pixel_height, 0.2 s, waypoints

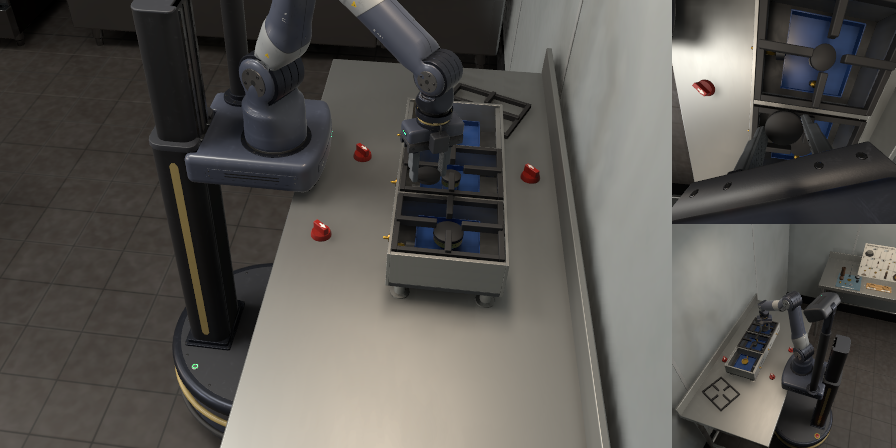R 179 903 1146, 0 100 0, 96 0 30, 50. Base. Camera 1095, 0 67 74, 100 0 0

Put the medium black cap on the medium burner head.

R433156192501487499491 B500500500
